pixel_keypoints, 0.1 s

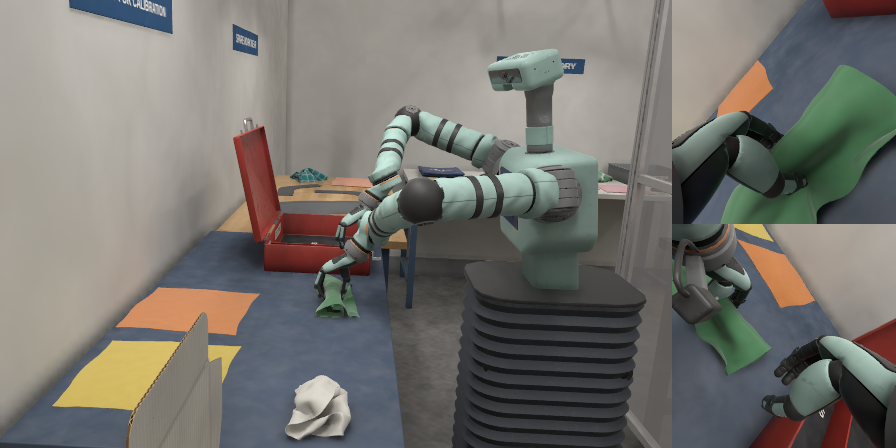R 46 62 1627, 4 97 24, -98 9 -20, 24, tips 13 21 104, 18 58 105, 3 58 105. L -8 175 1497, -3 97 23, 100 3 2, 28, tips 13 -19 105, 17 -60 106, 3 -59 106. Base. Camera 528, 4 -97 -23

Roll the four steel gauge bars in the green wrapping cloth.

R514468500525532500506534499t500500500i500500500m500500500 L497532500502603500489602500t502473491i500518495m500509497 B500500500
